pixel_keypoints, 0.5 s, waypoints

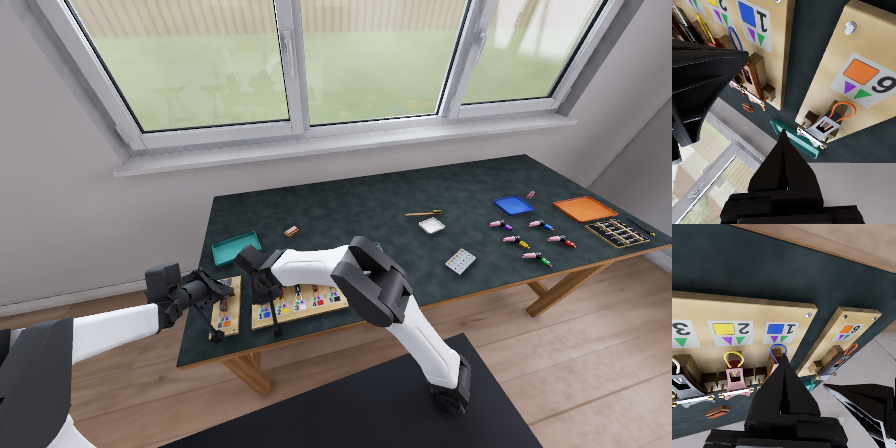R -228 243 707, -41 41 81, -88 5 -47, 0. L -324 203 707, 21 -10 97, -71 67 22, 0. Camera 710, 0 -72 -69

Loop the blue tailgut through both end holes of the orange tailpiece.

R433617494431615504420619497
